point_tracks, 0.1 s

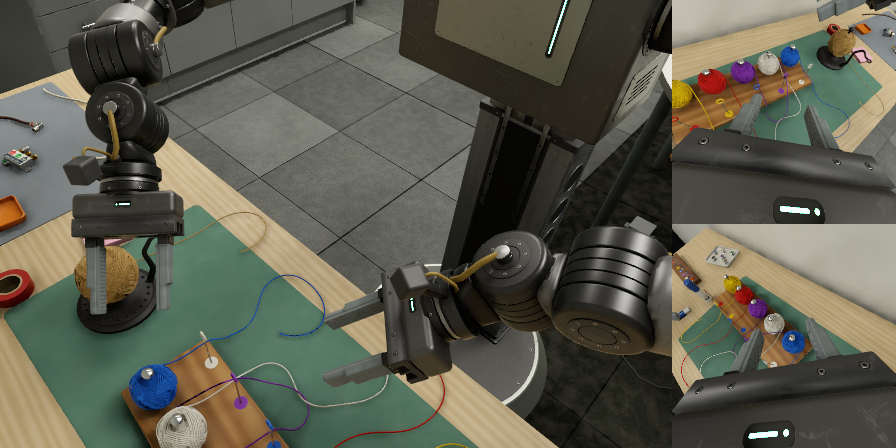R -229 87 575, 5 99 -11, -100 5 -7, 59. L 1 136 565, -82 39 41, 0 -72 70, 60. Camera 663, 1 -70 -71
0: (129.0, 194.8, 0.588)
1: (166.3, 298.4, 0.577)
2: (93.5, 302.5, 0.572)
10: (434.7, 310.8, 0.516)
11: (336.2, 315.4, 0.593)
12: (336.2, 380.2, 0.537)

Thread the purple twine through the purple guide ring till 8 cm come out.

0: (128.8, 187.7, 0.589)
1: (166.6, 290.8, 0.579)
2: (94.0, 295.2, 0.573)
10: (434.7, 311.1, 0.516)
11: (336.1, 315.7, 0.593)
12: (336.3, 380.5, 0.537)
